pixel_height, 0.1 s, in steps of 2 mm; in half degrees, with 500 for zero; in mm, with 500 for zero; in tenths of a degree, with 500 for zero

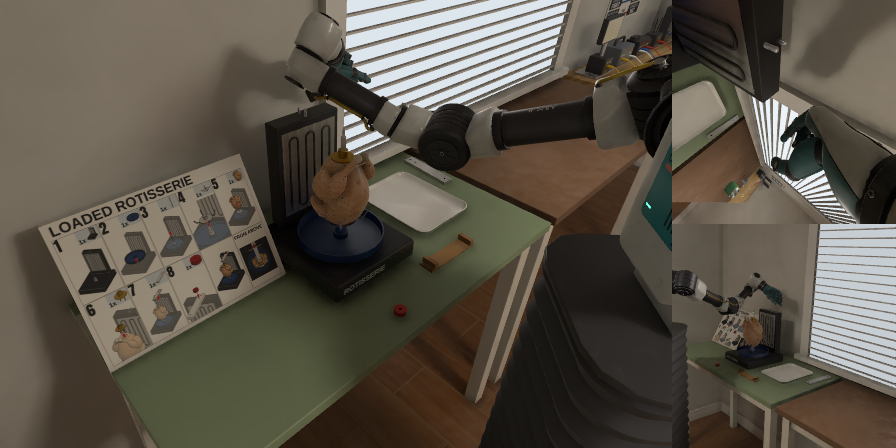R 57 396 1088, 77 47 43, -60 33 73, 16, tips 15 25 125, 15 68 126, 6 44 74, -10 40 66, -22 39 59. Base. Camera 1609, 1 60 80, 100 -1 0

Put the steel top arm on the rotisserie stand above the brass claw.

R358079607500500500499t500499500i500499500m500500500l501500499 B472472517
